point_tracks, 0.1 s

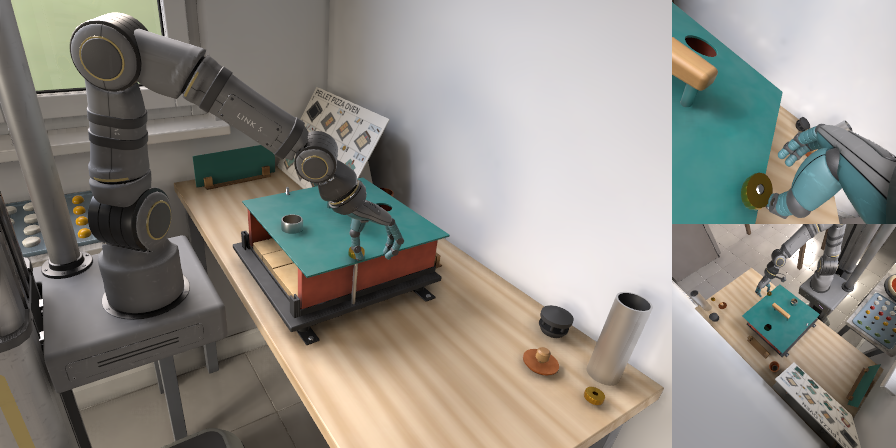R 64 50 829, -4 88 48, 99 -4 16, 40, tips 4 16 103, 18 68 105, 3 69 105. Base. Camera 601, 4 -88 -48
0: (376.3, 190.2, 0.771)
1: (354.4, 251.5, 0.824)
2: (386.7, 249.8, 0.834)
3: (0.004, 0.016, 0.103)
4: (0.018, 0.068, 0.105)
5: (0.003, 0.069, 0.105)
base: (0.000, 0.000, 0.000)

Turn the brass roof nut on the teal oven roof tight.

0: (370.2, 187.6, 0.780)
1: (345.8, 248.7, 0.831)
2: (384.1, 246.6, 0.843)
3: (0.010, 0.004, 0.104)
